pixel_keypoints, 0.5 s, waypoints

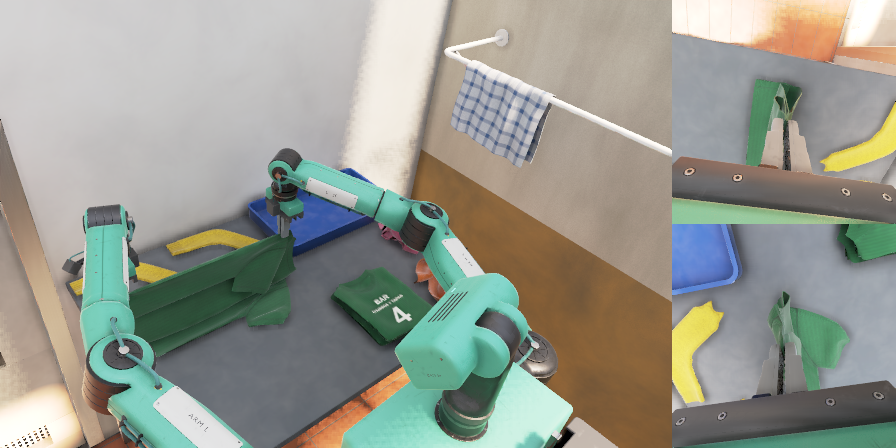R -143 20 1447, -9 79 61, 63 52 -58, 4. L -487 162 1215, -8 79 61, -63 -51 59, 4. Base. Camera 1100, 9 -79 -61

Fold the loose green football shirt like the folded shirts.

R448456500443504502450514498 L279544501286598502291609499 B500500500
